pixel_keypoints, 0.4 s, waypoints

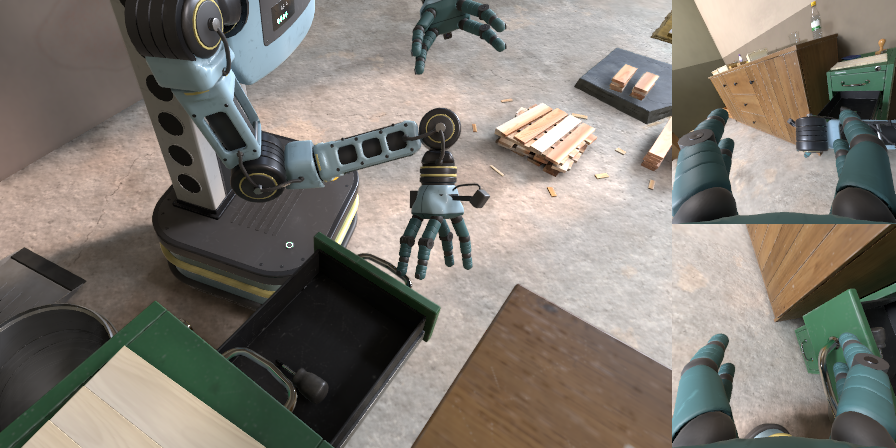R 166 68 827, -1 100 9, -73 6 -68, 112, tips 19 -66 131, 19 66 131, -19 66 131, -19 -66 131. L 196 -285 802, 8 81 -58, -96 23 18, 112, tips 19 66 131, 19 -66 131, -19 -66 131, -19 66 131. Camera 1135, 1 -64 -77

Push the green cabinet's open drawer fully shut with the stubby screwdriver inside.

R582484473605585475553603472t500500500i500500500m500500500r500500500 L604174500580253500661217500
